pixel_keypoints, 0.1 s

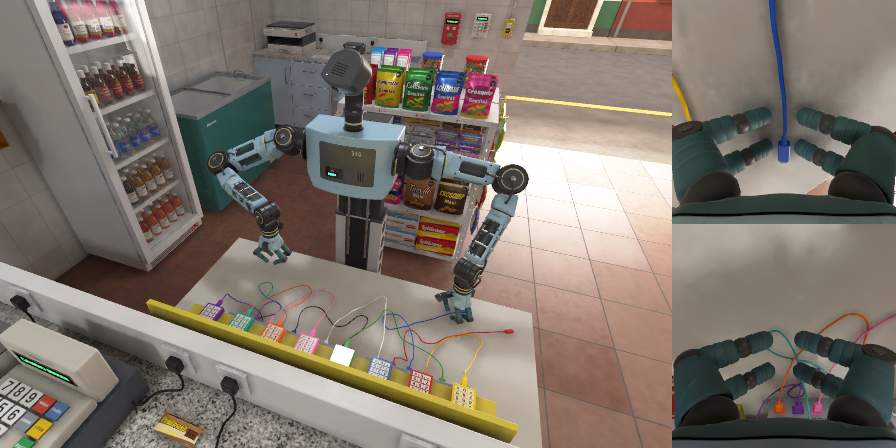R -232 140 1331, -1 80 61, 95 20 -26, 18, tips 19 -17 109, 19 17 109, -19 17 109, -19 -17 109. L 417 323 1262, 0 80 60, -21 -59 78, 20, tips 19 18 108, 19 -18 108, -19 -19 108, -19 18 108. Base. Camera 1013, 0 -80 -61

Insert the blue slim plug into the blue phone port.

R434517499432553501443557499t500499500i500500500m500500500r500500500 L623601502614631499618640506t500496501i500504501m500504501r500496501 B500500500
